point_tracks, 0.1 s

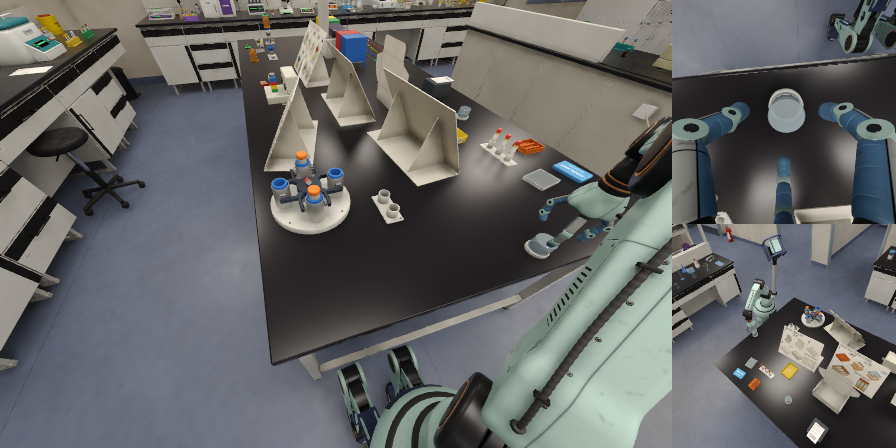R 586 20 587, 0 64 77, -95 -24 20, 87, tips 0 -51 147, 44 26 146, -44 25 147. Base. Head -17 50. Camera 553, 0 -64 -77
0: (600.4, 197.5, 0.495)
1: (582.3, 236.0, 0.577)
2: (535.7, 225.8, 0.598)
3: (0.000, -0.051, 0.147)
4: (0.044, 0.026, 0.146)
5: (-0.044, 0.025, 0.147)
base: (0.000, 0.000, 0.000)
head: (-0.302, 0.880)

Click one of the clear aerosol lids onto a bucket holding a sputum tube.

0: (590.6, 204.0, 0.511)
1: (572.2, 240.1, 0.593)
2: (531.1, 230.9, 0.612)
3: (0.000, -0.047, 0.147)
4: (0.040, 0.023, 0.146)
5: (-0.040, 0.023, 0.147)
